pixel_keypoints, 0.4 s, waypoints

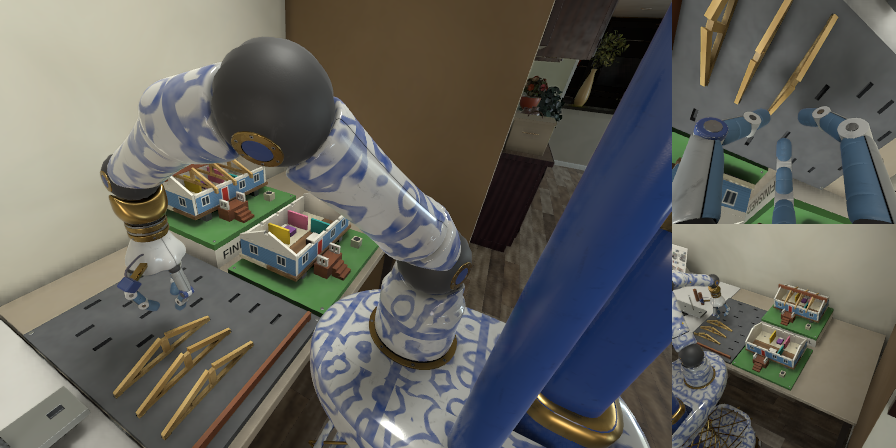R -318 142 577, -6 86 51, -90 -27 33, 34, tips 0 -25 146, 22 13 147, -21 13 147. Base. Camera 558, 7 -86 -51

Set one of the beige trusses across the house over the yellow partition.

R306577493333659489313639498t500500500i501500500m500500500 B500500500
